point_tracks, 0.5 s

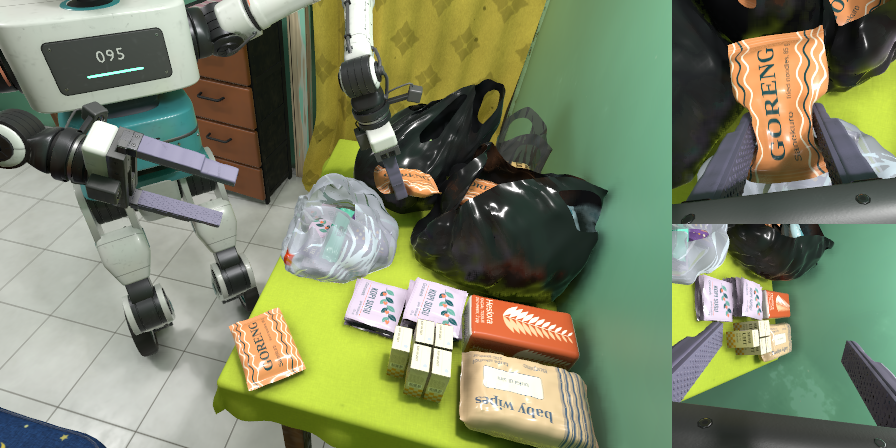R -166 -36 583, 92 27 30, 39 -41 -82, 120. L 133 -86 886, 35 66 66, 12 67 -73, 54. Camera 674, 2 -74 -67
0: (129.1, 171.8, 0.547)
1: (211.9, 218.5, 0.640)
2: (227.3, 172.3, 0.525)
10: (380.8, 138.9, 0.807)
11: (400.3, 193.6, 0.859)
12: (392.3, 173.2, 0.914)

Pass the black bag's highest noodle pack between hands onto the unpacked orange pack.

0: (129.0, 171.7, 0.547)
1: (211.8, 218.4, 0.640)
2: (227.1, 172.2, 0.525)
10: (379.4, 107.8, 0.761)
11: (400.2, 167.3, 0.814)
12: (391.9, 147.6, 0.867)
